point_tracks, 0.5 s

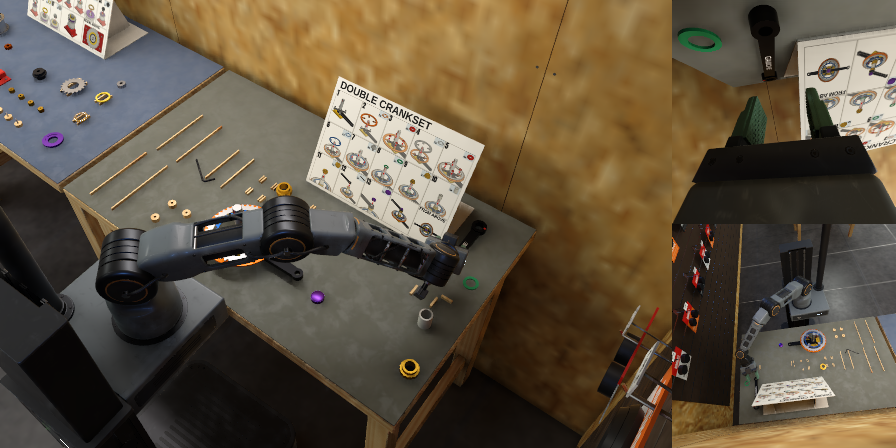R 263 58 1473, 29 -13 95, -91 -35 23, 50. Base. Camera 1273, 0 -63 -78
0: (440.8, 257.4, 1.359)
1: (461.6, 253.3, 1.465)
2: (433.2, 242.6, 1.481)
base: (0.000, 0.000, 0.000)

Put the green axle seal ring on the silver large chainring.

0: (450.7, 271.5, 1.388)
1: (484.2, 275.7, 1.469)
2: (461.0, 257.8, 1.501)
